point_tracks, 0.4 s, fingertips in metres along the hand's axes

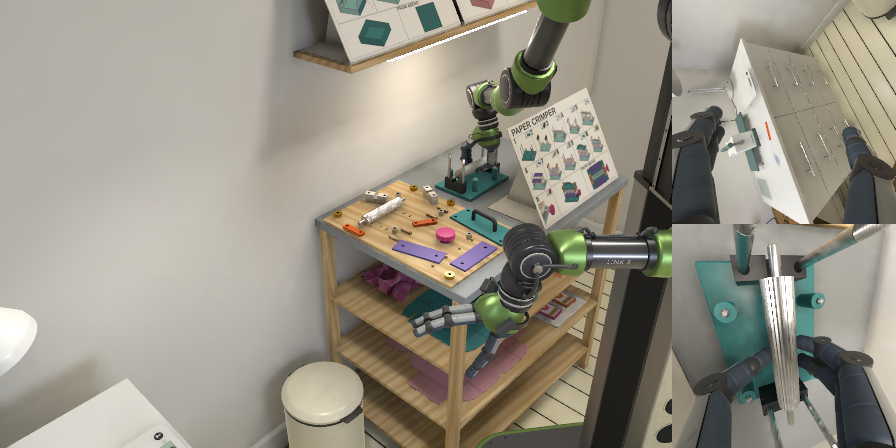R 430 -183 2019, -20 69 70, -66 -62 43, 22, tips 0 -20 144, 12 20 146, -12 19 147. L 197 222 1143, -73 59 35, 69 61 39, 126, tips 0 75 145, 12 -74 147, -12 -74 147. Base. Camera 996, -6 -85 -52
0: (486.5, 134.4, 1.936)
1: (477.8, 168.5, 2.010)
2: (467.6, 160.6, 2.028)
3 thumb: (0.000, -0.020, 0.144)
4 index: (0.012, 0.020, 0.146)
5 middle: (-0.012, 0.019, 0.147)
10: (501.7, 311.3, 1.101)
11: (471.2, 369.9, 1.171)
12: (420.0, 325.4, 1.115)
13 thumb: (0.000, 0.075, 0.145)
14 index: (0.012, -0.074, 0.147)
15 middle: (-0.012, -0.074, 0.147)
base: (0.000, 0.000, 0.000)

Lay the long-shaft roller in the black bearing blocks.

0: (486.2, 137.4, 1.940)
1: (475.8, 169.9, 2.018)
2: (469.2, 164.8, 2.030)
3 thumb: (0.000, 0.001, 0.136)
4 index: (0.012, 0.004, 0.140)
5 middle: (-0.012, 0.001, 0.140)
10: (501.6, 311.5, 1.101)
11: (471.2, 370.0, 1.171)
12: (420.0, 325.6, 1.114)
